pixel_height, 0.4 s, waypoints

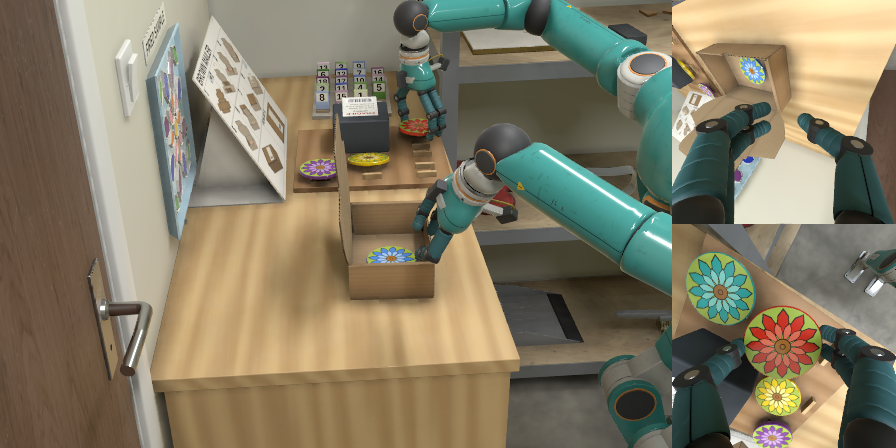R 146 727 1741, 8 100 6, 58 1 -82, 78, tips 0 -50 146, 12 45 147, -12 45 147. L 102 643 1116, -37 79 49, -20 45 -87, 29, tips 0 24 145, 12 -22 147, -12 -22 146. Base. Camera 801, -2 48 88, 100 4 0

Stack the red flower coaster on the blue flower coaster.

R416124101500507500485t500517499i500485499m500487499 L424237157500500500499t500500500i500500500m500500500 B500500500
